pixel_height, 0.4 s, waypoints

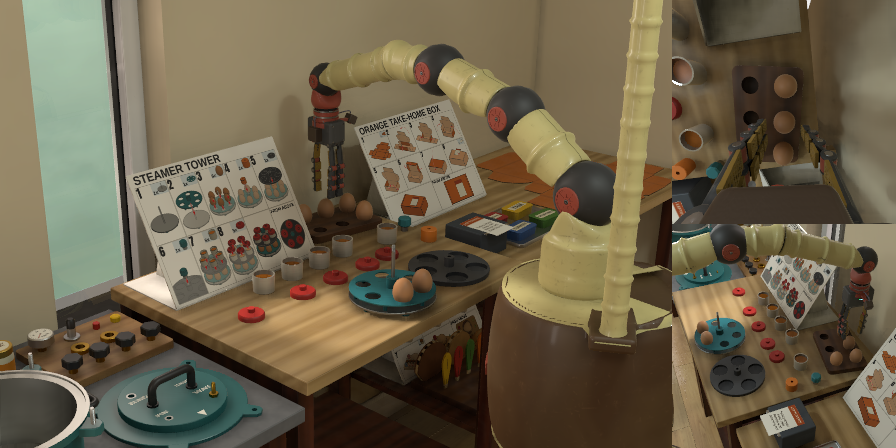R -23 828 2414, 0 100 0, -66 0 75, 55. Base. Camera 928, 0 36 93, 100 0 0

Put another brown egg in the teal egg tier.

R325205048500499500500 B500500500
